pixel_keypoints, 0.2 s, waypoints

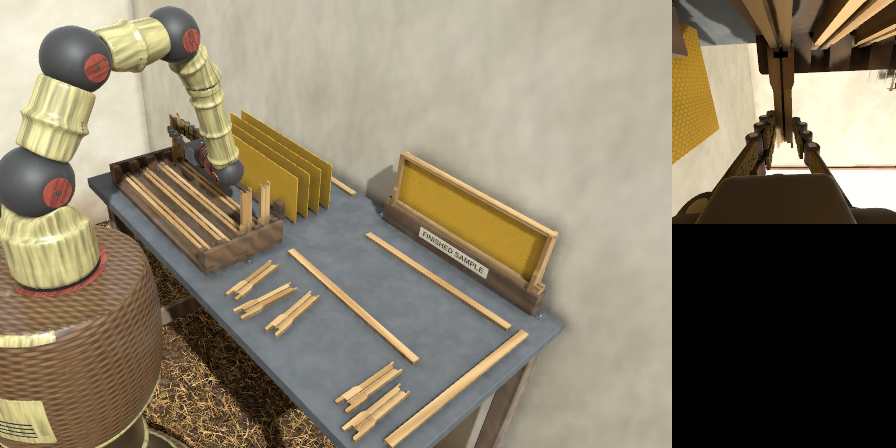R -461 -275 1625, -64 -49 59, -76 32 -56, 26. Base. Camera 895, 8 -81 -58

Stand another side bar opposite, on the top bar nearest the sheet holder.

R363386502348359500337363504 B500500500
